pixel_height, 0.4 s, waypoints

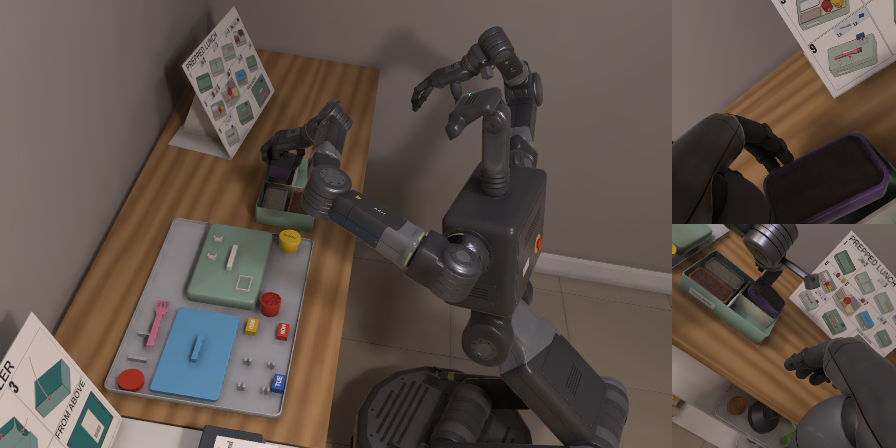R 397 1039 1812, 0 100 0, -99 0 11, 96, tips 15 -12 123, 21 106 124, 4 106 125, -13 107 122, -28 104 102. L 9 1230 1777, -10 99 9, 98 12 -18, 51, tips 15 -14 124, 23 -80 125, 6 -79 125, -10 -43 56, -22 -42 51. Base. Camera 1321, 8 62 78, 99 -12 0

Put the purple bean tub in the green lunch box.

R437109282500500500500t500500500 L280169067500503500486t502473494i499514498m499513497r500501500l500500500 B500500500
